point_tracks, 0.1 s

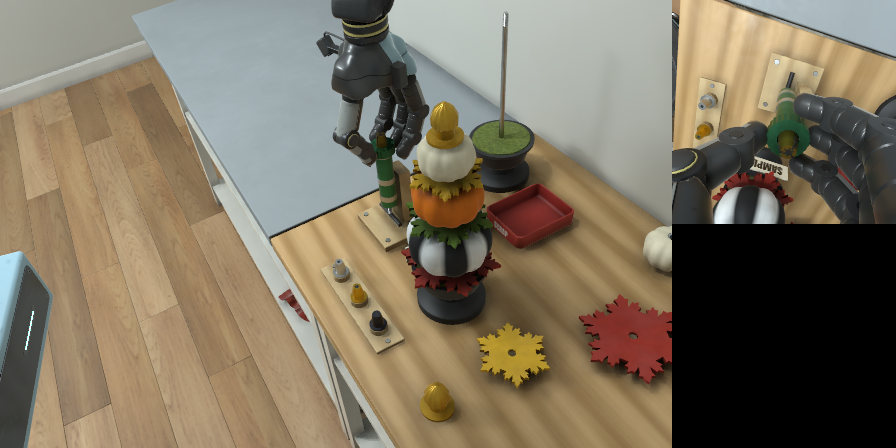R 67 -120 934, 15 73 67, 76 -52 39, 32, tips 0 -25 175, 30 16 176, 0 30 179, -30 16 176. Camera 730, -15 -72 -68
0: (370.6, 72.0, 0.854)
1: (366.7, 151.3, 0.924)
2: (392.0, 135.0, 0.944)
3: (0.000, -0.025, 0.175)
4: (0.030, 0.016, 0.176)
5: (0.000, 0.030, 0.179)
6: (-0.030, 0.016, 0.176)

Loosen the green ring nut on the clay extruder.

0: (371.5, 71.2, 0.855)
1: (375.4, 149.4, 0.924)
2: (384.6, 134.9, 0.947)
3: (0.000, -0.012, 0.171)
4: (0.030, 0.017, 0.176)
5: (0.000, 0.015, 0.175)
